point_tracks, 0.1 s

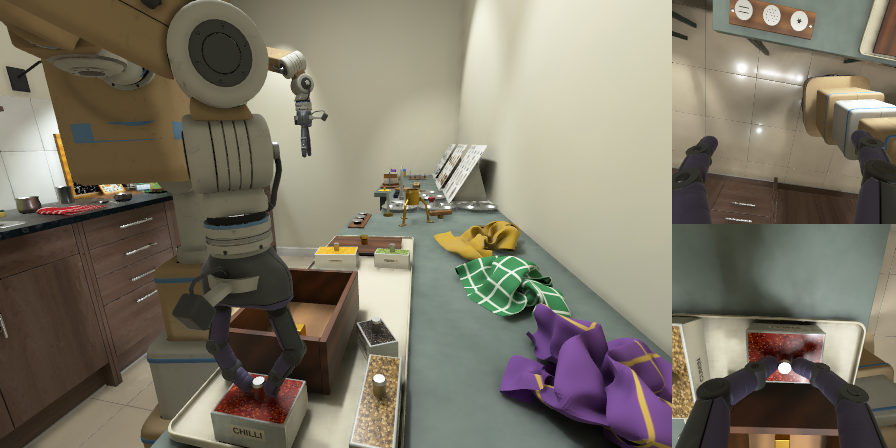R -81 166 326, 5 97 24, -97 -1 26, 13, tips 0 -14 146, 0 15 147. L -109 -266 1152, 5 97 24, -4 24 -97, 126, tips 0 75 146, 0 -74 147. Base. Camera 295, -5 -97 -24
0: (244.0, 274.3, 0.297)
1: (272.2, 381.4, 0.322)
2: (244.6, 377.1, 0.331)
3: (0.000, -0.014, 0.146)
4: (0.000, 0.015, 0.147)
10: (303.5, 118.3, 1.123)
11: (303.2, 152.4, 1.081)
12: (308.3, 151.6, 1.223)
13: (0.000, 0.075, 0.146)
14: (0.000, -0.074, 0.147)
base: (0.000, 0.000, 0.000)

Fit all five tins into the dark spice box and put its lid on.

0: (244.0, 274.3, 0.297)
1: (266.7, 380.6, 0.324)
2: (249.7, 377.9, 0.329)
3: (0.000, -0.007, 0.144)
4: (0.000, 0.005, 0.144)
